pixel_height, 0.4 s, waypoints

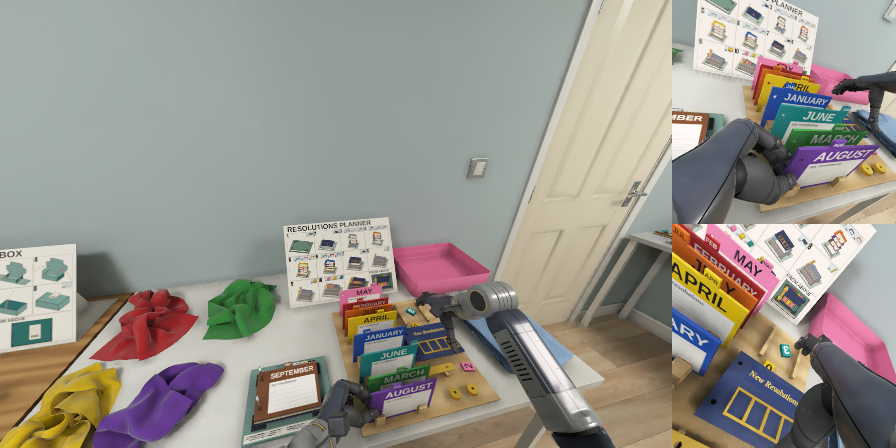R 285 540 469, 0 100 0, -21 0 98, 96, tips 15 -36 106, 21 130 107, 4 130 108, -12 131 105, -30 123 86. L 75 551 276, 81 56 18, 21 0 -98, 0, tips 15 -38 124, 24 -54 125, 6 -54 125, -10 -41 65, -21 -40 59. Base. Head -12 24. Camera 615, 0 41 91, 100 0 0

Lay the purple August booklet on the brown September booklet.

R433327075t500500500i500500500m500500500r500500500l499502497 L369405067500500500499t502483494i498508497m500508496r500500496l501499496 B500500500 E500500
